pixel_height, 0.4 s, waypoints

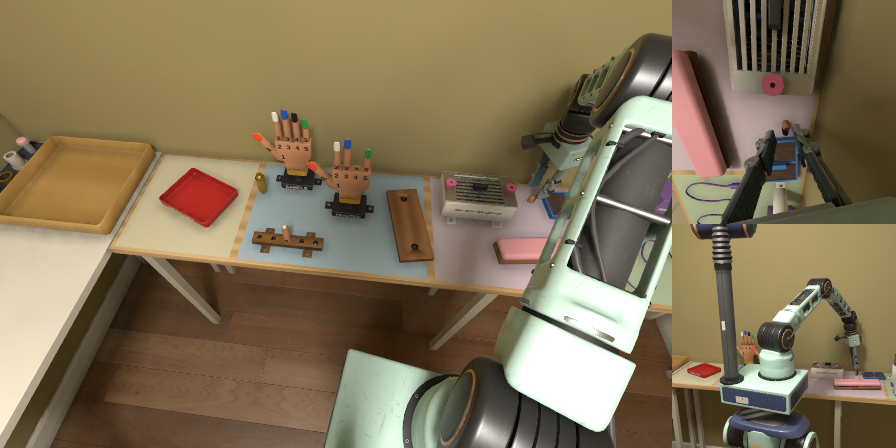R 531 656 549, 16 99 3, -20 0 98, 30. Base. Camera 729, 0 84 55, 100 0 0

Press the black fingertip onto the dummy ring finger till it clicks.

R539186070501500499500 B500500500
